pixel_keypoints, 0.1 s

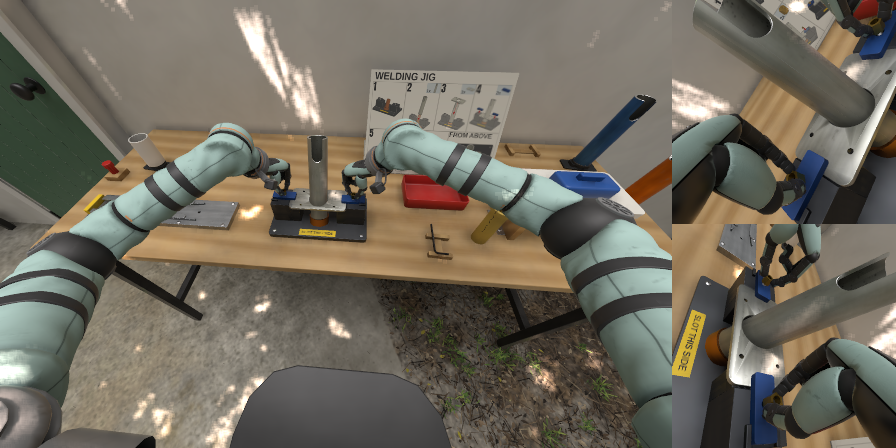R 46 -78 595, 2 61 79, -77 -49 40, 1, tips 13 30 103, 13 50 105, 6 37 53. L -137 -89 604, 0 61 79, -44 71 -55, 1, tips 13 -30 103, 13 -51 105, 6 -36 55. Base. Head 5 45. Camera 1352, -1 -61 -79

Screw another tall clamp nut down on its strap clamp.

R519395502518457502515451500t502511496i502488496m500500500 L436389502445449507449446496t501491496i502513496m500500499 B500500500 E499501
